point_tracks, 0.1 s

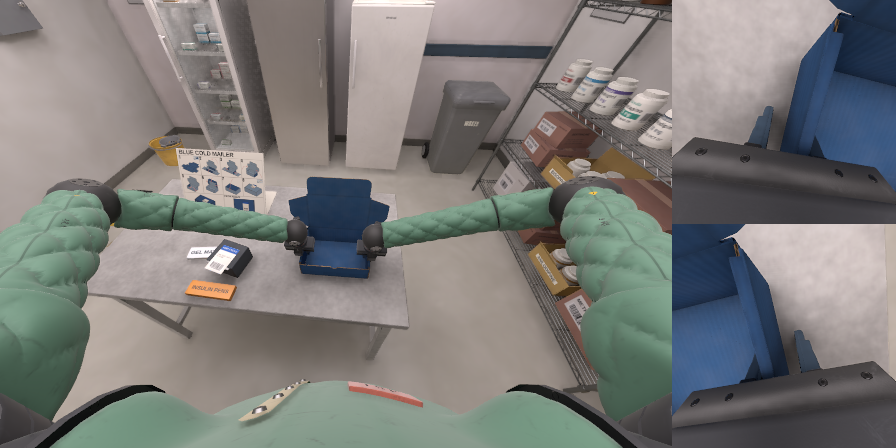R 139 133 942, 4 42 90, 100 5 -7, 30. L -139 117 957, 1 42 91, 100 7 -5, 31. Base. Head 0 49. Camera 815, 0 -66 -75
0: (371.2, 245.1, 0.833)
1: (362.2, 254.3, 0.943)
2: (374.1, 255.0, 0.940)
10: (298.0, 240.4, 0.848)
11: (308.4, 250.7, 0.956)
12: (296.7, 249.8, 0.958)
base: (0.000, 0.000, 0.000)
head: (-0.001, 0.849)

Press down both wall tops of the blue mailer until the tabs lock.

0: (369.8, 247.5, 0.848)
1: (362.1, 255.5, 0.960)
2: (373.9, 256.2, 0.955)
10: (299.9, 242.7, 0.864)
11: (309.0, 251.8, 0.974)
12: (297.4, 250.9, 0.974)
head: (0.002, 0.849)
